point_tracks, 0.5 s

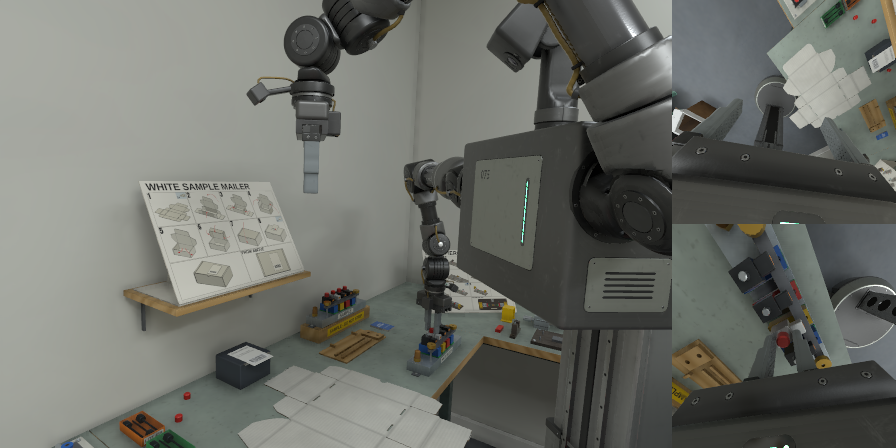R 326 353 1330, -3 99 12, 64 12 -76, 25. L -41 -63 627, -3 99 12, -8 -12 99, 110. Camera 605, 3 -99 -12
0: (433.3, 292.9, 1.315)
1: (425.7, 325.1, 1.347)
2: (436.6, 329.3, 1.313)
10: (310.8, 106.1, 0.612)
11: (308.6, 182.5, 0.691)
12: (309.9, 184.3, 0.563)

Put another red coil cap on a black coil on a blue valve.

0: (432.9, 286.4, 1.310)
1: (425.0, 318.8, 1.343)
2: (435.7, 323.0, 1.308)
10: (310.9, 106.1, 0.612)
11: (308.5, 182.5, 0.691)
12: (310.0, 184.3, 0.562)
